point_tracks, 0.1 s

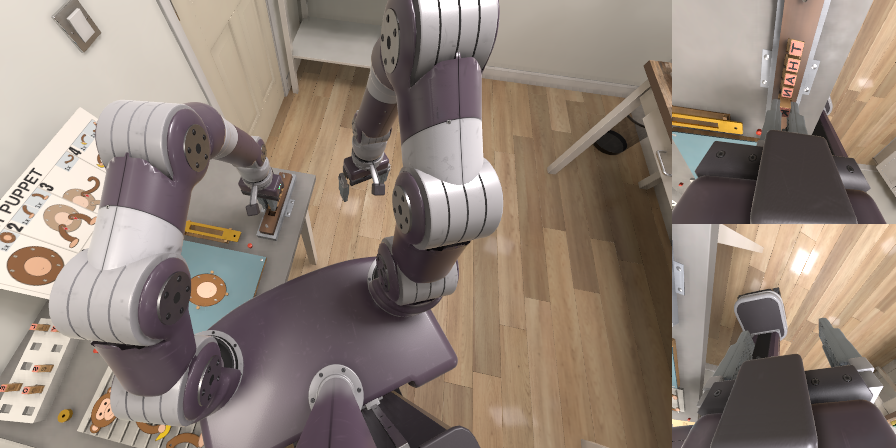R 69 -94 744, 0 42 91, 92 -37 17, 94. L -184 -55 786, 0 42 91, 98 19 -8, 13. Base. Camera 762, 0 -42 -91
0: (365.6, 158.9, 0.635)
1: (341.4, 194.8, 0.735)
2: (380.3, 179.9, 0.754)
10: (258.5, 178.9, 0.677)
11: (274.5, 204.2, 0.784)
12: (263.2, 202.0, 0.787)
base: (0.000, 0.000, 0.000)

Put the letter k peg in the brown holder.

0: (365.5, 158.8, 0.635)
1: (341.4, 194.8, 0.735)
2: (380.3, 179.9, 0.754)
10: (258.5, 179.0, 0.678)
11: (272.3, 203.8, 0.786)
12: (265.4, 202.5, 0.788)
